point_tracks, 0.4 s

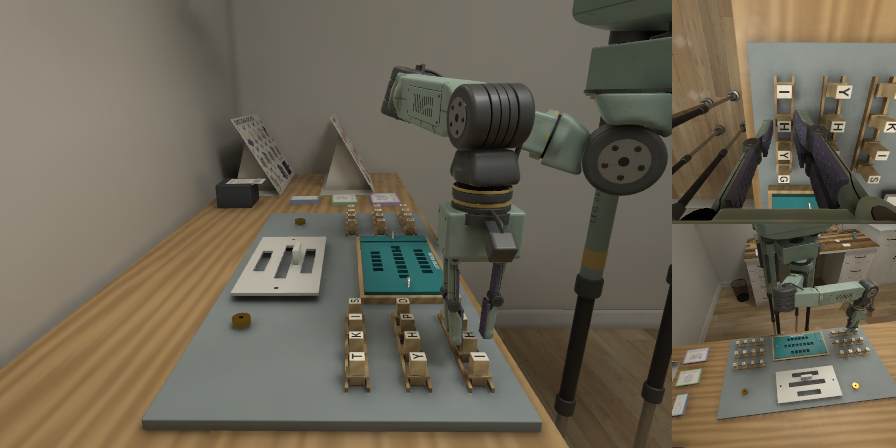R 165 121 516, 2 95 30, -100 1 3, 28. Base. Camera 340, -2 -95 -30
0: (477.4, 228.8, 0.480)
1: (488.8, 321.3, 0.515)
2: (449.7, 321.5, 0.517)
base: (0.000, 0.000, 0.000)

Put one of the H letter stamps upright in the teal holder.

0: (476.7, 238.7, 0.484)
1: (488.1, 330.0, 0.519)
2: (449.3, 330.0, 0.521)
